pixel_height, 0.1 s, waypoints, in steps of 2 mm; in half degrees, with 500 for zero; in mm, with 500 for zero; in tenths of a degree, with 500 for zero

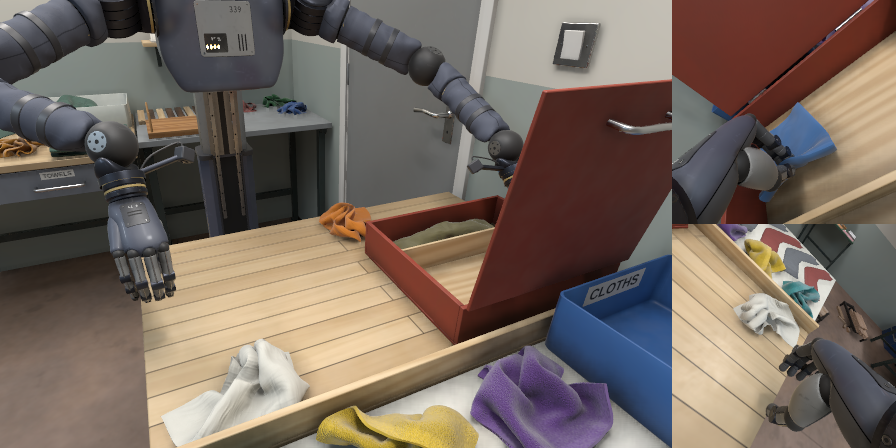R -281 390 550, -3 100 7, 53 8 -85, 48, tips 15 15 124, 21 78 125, 4 78 125, -12 79 122, -28 81 109. L 414 451 771, 3 100 -7, -42 8 90, 0, tips 14 -37 125, 21 -51 126, 4 -52 126, -12 -47 121, -27 -49 109. Base. Camera 1304, 0 46 89, 100 -1 0

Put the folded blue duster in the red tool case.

R160278457501500501501t500499500i500501501m500501501r500500500l501499499 L521246424498500499500t506462480i498521490m501511495r500500500l500500500 B500500500
